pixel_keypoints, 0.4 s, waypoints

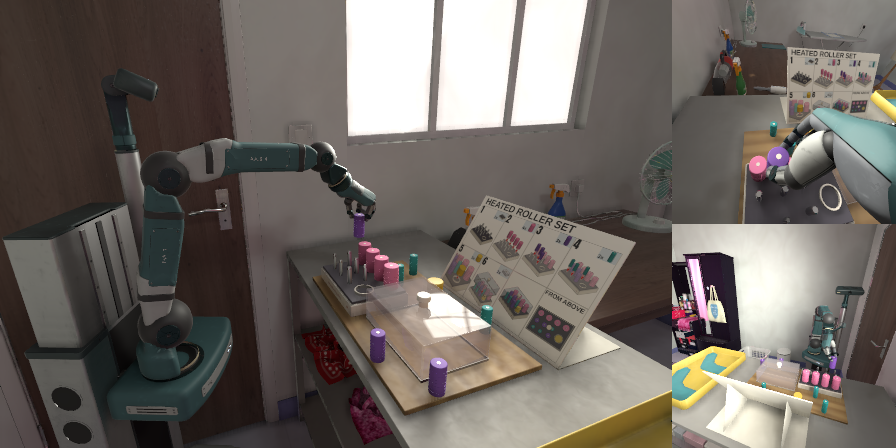R 69 -23 1077, -3 64 76, 97 20 -13, 15, tips 15 26 124, 15 67 125, 7 44 63. Base. Camera 550, -2 -95 -32

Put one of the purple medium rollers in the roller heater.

R516469540509508535515510538t501513497i502488497m500500500
